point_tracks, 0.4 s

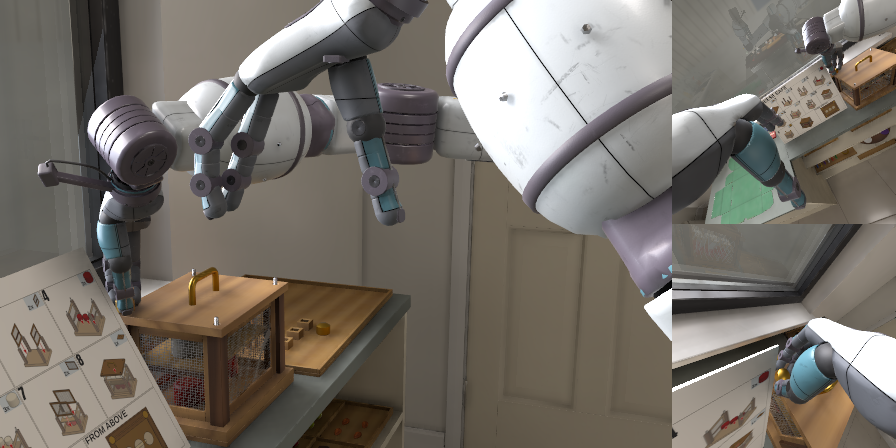R -289 99 1138, 1 98 18, -24 -18 95, 18, tips 20 38 153, 34 76 155, 9 76 154. L -26 -21 677, 0 98 22, 94 7 -32, 119, tips 21 14 152, 30 -130 154, 6 -130 154. Base. Camera 543, 0 -97 -23
0: (118.7, 208.6, 1.116)
1: (123.4, 298.9, 1.120)
2: (123.5, 291.8, 1.156)
3: (0.020, 0.038, 0.153)
4: (0.034, 0.076, 0.155)
5: (0.009, 0.076, 0.154)
10: (301.5, 46.2, 0.651)
11: (384.9, 203.0, 0.655)
12: (225.2, 192.0, 0.699)
13: (0.021, 0.014, 0.152)
14: (0.030, -0.130, 0.154)
15: (0.006, -0.130, 0.154)
base: (0.000, 0.000, 0.000)

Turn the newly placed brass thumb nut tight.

0: (117.7, 206.6, 1.115)
1: (127.1, 296.8, 1.120)
2: (120.4, 289.7, 1.155)
3: (0.020, 0.037, 0.153)
4: (0.034, 0.078, 0.155)
5: (0.009, 0.077, 0.154)
10: (301.8, 46.0, 0.651)
11: (385.1, 202.7, 0.655)
12: (225.6, 191.6, 0.700)
